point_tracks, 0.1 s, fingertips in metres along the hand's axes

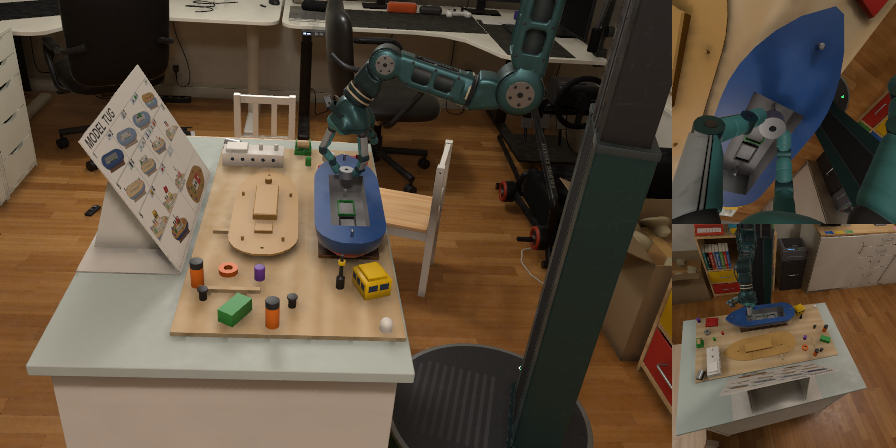R 35 -124 1420, 2 84 54, 100 -4 2, 90, tips 0 -32 152, 99 57 134, -13 7 154. Base. Camera 716, 6 -86 -51
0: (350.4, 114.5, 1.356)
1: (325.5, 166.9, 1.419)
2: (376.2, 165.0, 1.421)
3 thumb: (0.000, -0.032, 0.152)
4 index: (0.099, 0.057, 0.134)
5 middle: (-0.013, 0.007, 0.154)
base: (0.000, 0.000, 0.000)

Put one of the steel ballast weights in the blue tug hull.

0: (349.4, 118.7, 1.360)
1: (328.8, 170.8, 1.424)
2: (372.5, 168.5, 1.425)
3 thumb: (0.000, -0.022, 0.148)
5 middle: (-0.004, 0.002, 0.150)
